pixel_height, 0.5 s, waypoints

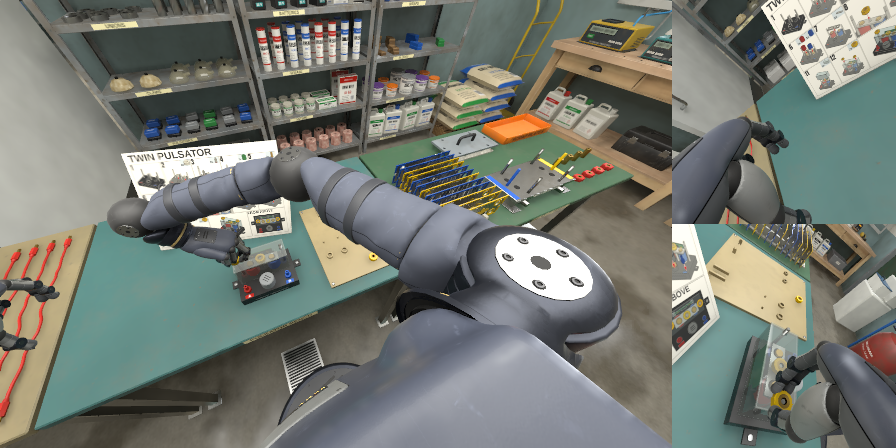R -266 507 299, 0 100 2, 99 0 14, 15, tips 15 31 124, 24 57 125, 7 65 126, -10 43 56, -22 42 51. L -540 422 121, -2 100 1, 39 1 -92, 75, tips 15 -2 124, 24 -91 126, 7 -92 126, -10 -41 66, -22 -39 59. Base. Head -39 51. Camera 616, 0 78 63, 100 0 0

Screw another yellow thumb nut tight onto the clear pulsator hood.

R232258109499532500487t500515495i499502500m498487494r500500500l500500500 L034318196500500500499t500500500i500500500m500500500r500500499l501500500 B500500500 E501500
